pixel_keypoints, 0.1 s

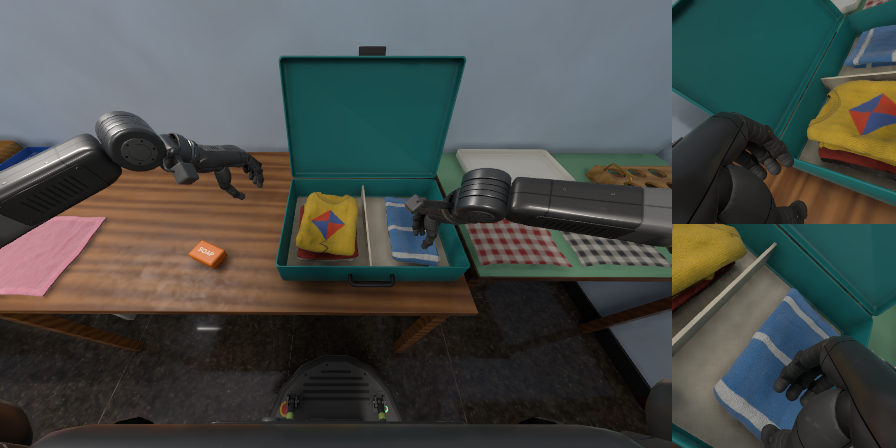R 218 34 568, 0 75 66, -4 -66 75, 32, tips 15 24 125, 21 70 126, 4 70 126, -12 71 122, -28 72 109. L -207 -85 533, 12 53 84, -65 68 -34, 34, tips 15 -23 124, 21 -72 125, 4 -72 125, -13 -74 122, -28 -76 110. Base. Head 0 48. Camera 588, 0 -62 -78

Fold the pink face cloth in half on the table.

R596450470587524472578498482t500500500i500501500l500501500 L386384510403458503421434512t500502500i500499500m500500500r500499500l500499500
